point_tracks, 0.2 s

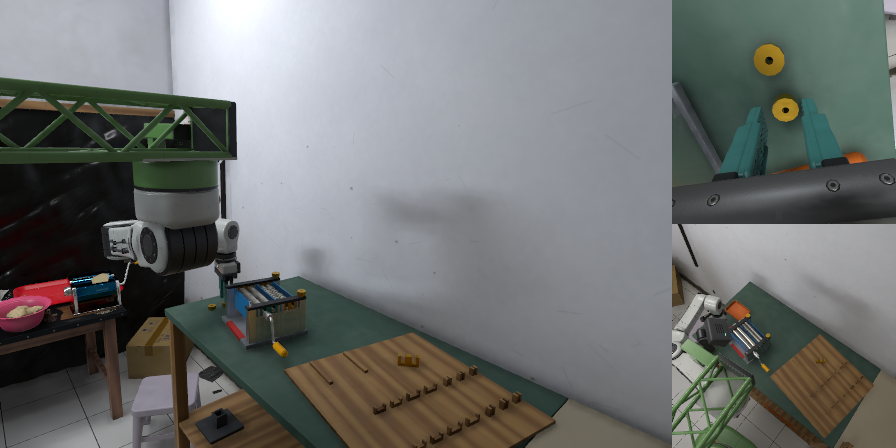R -366 240 1350, -3 98 21, -52 -19 83, 34. Base. Camera 569, 4 -98 -21
0: (224.4, 260.6, 1.326)
1: (227.7, 297.9, 1.328)
2: (222.9, 292.4, 1.373)
base: (0.000, 0.000, 0.000)

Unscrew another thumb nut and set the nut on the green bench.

0: (227.4, 247.8, 1.309)
1: (229.5, 286.0, 1.308)
2: (226.8, 280.1, 1.360)
